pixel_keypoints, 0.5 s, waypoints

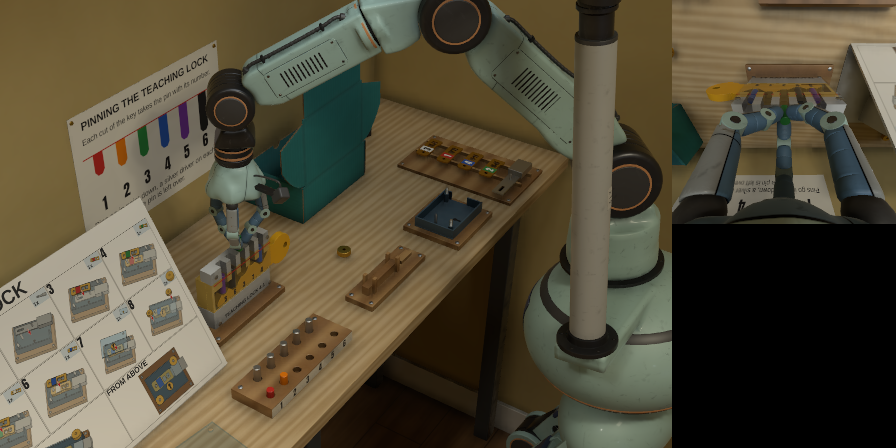R -159 22 1635, -1 82 57, -90 24 -36, 5, tips 0 -10 145, 10 6 145, -9 5 145. Base. Camera 1101, 0 -82 -57

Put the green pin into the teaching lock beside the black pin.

R399432503414521505391530501t500490501i508505501m492505501
